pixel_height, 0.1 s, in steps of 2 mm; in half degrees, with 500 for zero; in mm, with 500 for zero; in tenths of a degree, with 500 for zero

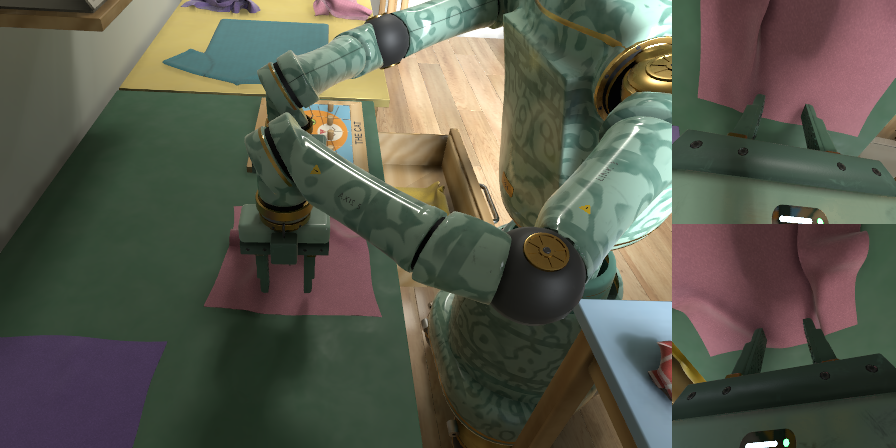R -50 518 657, 0 100 0, -100 0 -2, 48. L -42 520 481, 0 100 -1, 100 0 3, 48. Base. Camera 1307, 3 65 76, 100 -5 0

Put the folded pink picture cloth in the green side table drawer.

R290204393500500500500 L286283392 B500500500
